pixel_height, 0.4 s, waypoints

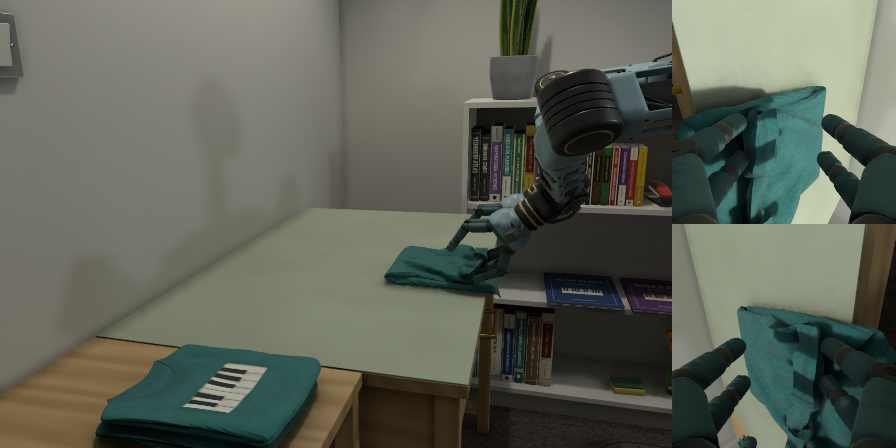R 306 353 1203, -73 64 24, 60 76 -23, 62, tips 19 -40 132, 19 39 131, -19 39 131, -19 -39 131. L 248 354 1074, -73 64 24, -60 -77 23, 62, tips 19 39 131, 19 -39 131, -19 -39 131, -19 39 131. Base. Camera 413, -1 25 97, 100 3 0

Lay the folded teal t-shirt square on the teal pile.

R516239066500500500501t500500500i500500500m500500500r500500500 L515259065500500500501t500500500i500500500m500500500r500501501 B500500500
